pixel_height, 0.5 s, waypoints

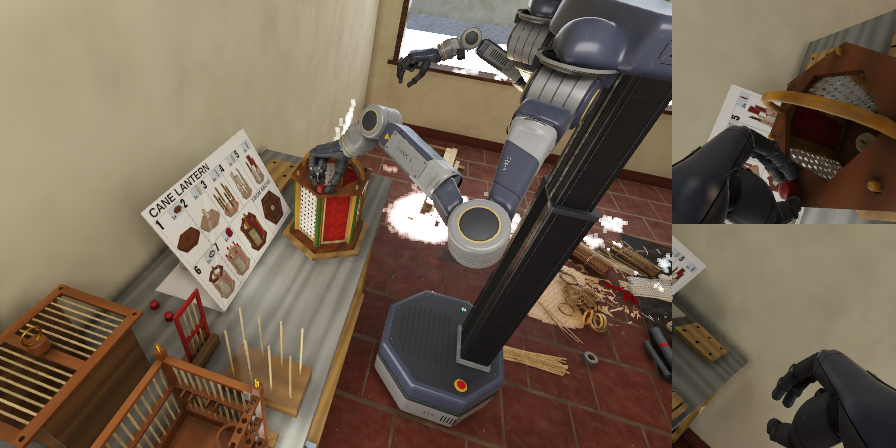R 282 399 1263, -36 93 4, -93 -36 9, 19, tips 15 30 124, 24 64 126, 7 64 125, -10 40 66, -22 39 59. L 12 501 736, -21 96 -16, 64 1 -77, 19, tips 14 -28 124, 23 -59 124, 6 -66 125, -10 -43 56, -22 -42 51. Base. Camera 735, 6 65 76, 100 -9 0

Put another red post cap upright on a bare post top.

R405080337500500500501t500499500i500500500m500500500r500501499l500500500 L324169276500500500506t500502501i501493501m500500500r500502508l500502507 B500500500
